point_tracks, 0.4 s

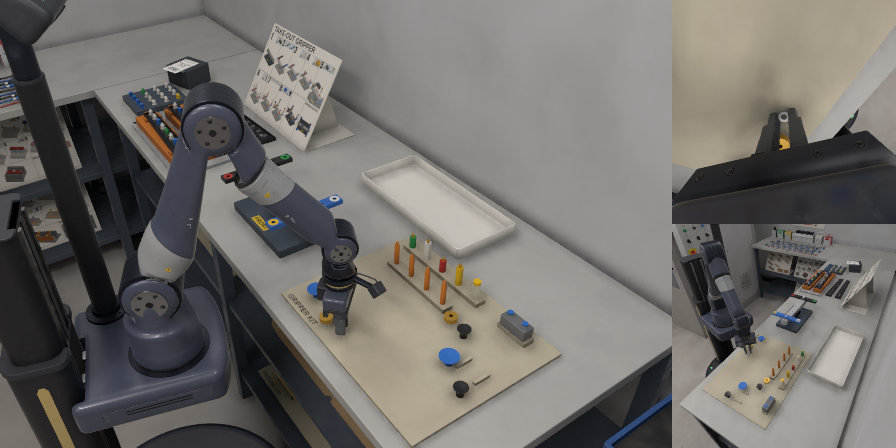R 12 213 1320, 3 81 59, -23 58 -78, 15. Camera 972, -3 -81 -59
0: (339.0, 281.5, 1.249)
1: (342.4, 318.5, 1.334)
2: (338.7, 330.2, 1.307)

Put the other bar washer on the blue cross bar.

0: (335.9, 262.0, 1.244)
1: (339.6, 300.4, 1.329)
2: (336.0, 311.4, 1.302)
